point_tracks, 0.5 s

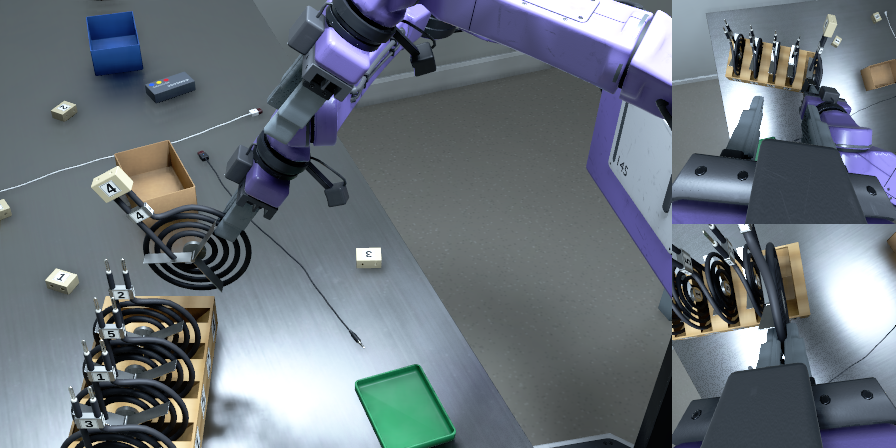R -140 2 1217, -53 64 56, 1 -65 76, 8. L -56 -116 984, -58 62 53, 0 -65 76, 44. Base. Camera 1029, 0 -76 -65
0: (273.1, 162.4, 1.150)
1: (226.8, 231.9, 1.206)
2: (228.9, 218.0, 1.227)
10: (348.6, 30.6, 0.921)
11: (282.9, 96.4, 1.009)
12: (280.0, 130.6, 0.960)
base: (0.000, 0.000, 0.000)

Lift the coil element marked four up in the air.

0: (374.5, 194.5, 1.104)
1: (294.2, 244.6, 1.143)
2: (294.8, 233.9, 1.158)
10: (349.2, 30.6, 0.920)
11: (283.4, 96.5, 1.008)
12: (280.5, 130.7, 0.960)
